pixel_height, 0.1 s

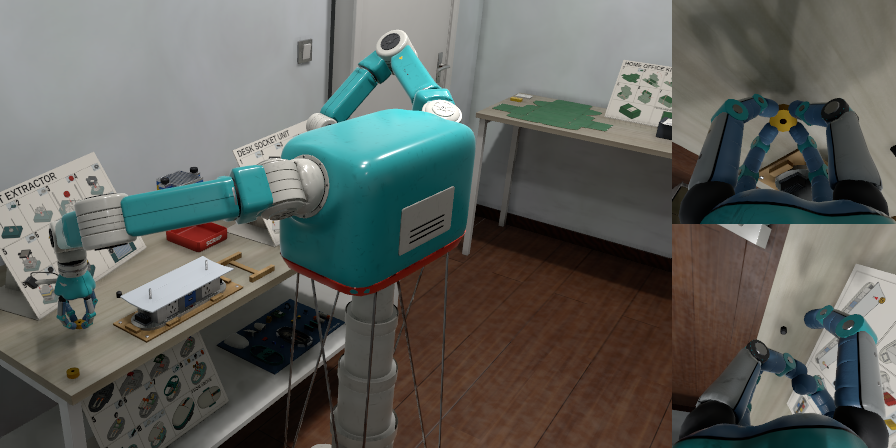R -13 766 1841, 0 100 0, -48 0 88, 0, tips 0 18 98, 33 0 123, 0 19 87, -33 0 123. L -538 875 1342, -1 100 -1, -85 0 52, 19, tips 0 15 122, 16 0 122, 0 -17 122, -16 0 122. Base. Camera 912, 2 41 91, 100 -4 0

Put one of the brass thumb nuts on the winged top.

R319200146t500504491i500500500m500500504r500500500 L091300077501485499485t500482489i474500484m500527483r527500483 B500500500
